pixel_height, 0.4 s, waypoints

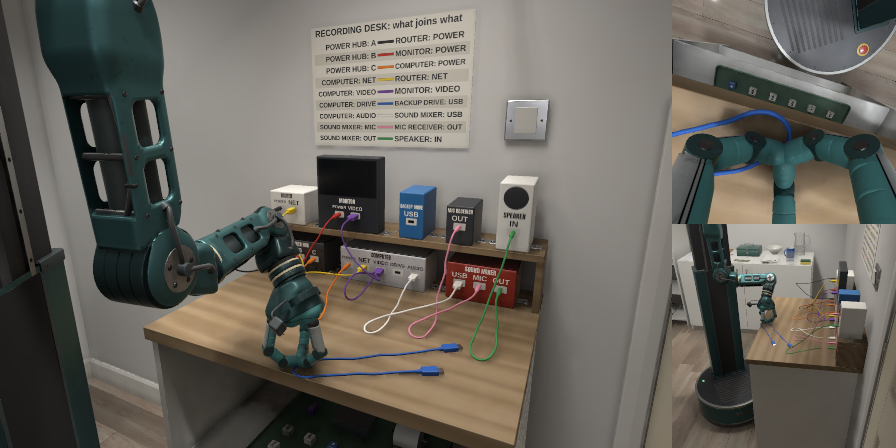R -74 430 666, 1 100 -1, -75 2 66, 0, tips 0 -6 136, 6 3 136, -6 3 137. Base. Camera 430, -1 26 97, 100 2 0

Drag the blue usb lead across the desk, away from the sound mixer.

R298364000501500501500t500506493i491495491m509495489 B500500500
